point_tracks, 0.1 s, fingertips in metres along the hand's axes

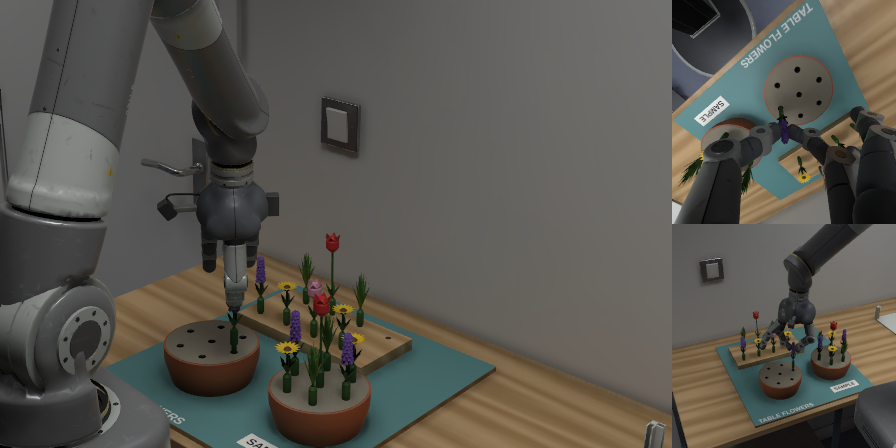R -148 97 1533, -3 90 44, -15 -44 88, 4, tips 0 -14 174, 30 95 176, 0 13 176, -30 102 174. Base. Camera 1724, 3 -93 -37
0: (231.5, 215.1, 1.480)
1: (233.1, 293.9, 1.523)
2: (232.0, 285.7, 1.544)
3 thumb: (0.000, -0.014, 0.174)
4 index: (0.030, 0.095, 0.176)
5 middle: (0.000, 0.013, 0.176)
6 ring: (-0.030, 0.102, 0.174)
base: (0.000, 0.000, 0.000)

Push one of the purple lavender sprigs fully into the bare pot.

0: (231.7, 224.0, 1.485)
1: (233.2, 301.7, 1.529)
2: (232.2, 294.8, 1.546)
3 thumb: (0.000, 0.008, 0.162)
4 index: (0.030, 0.096, 0.176)
5 middle: (0.000, -0.023, 0.155)
6 ring: (-0.030, 0.108, 0.170)
